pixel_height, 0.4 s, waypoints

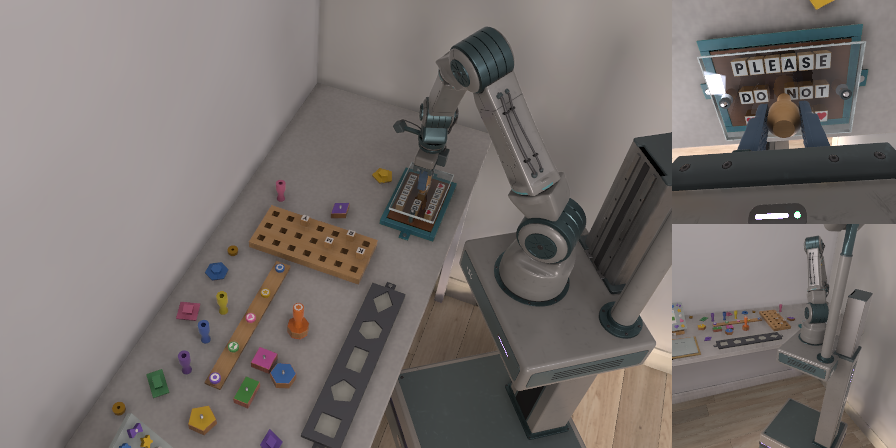R 289 1318 1304, 0 100 0, 38 0 93, 32. Base. Camera 1413, 4 75 66, 100 -5 0

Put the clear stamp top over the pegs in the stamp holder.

R423181088500500500468 B500500500
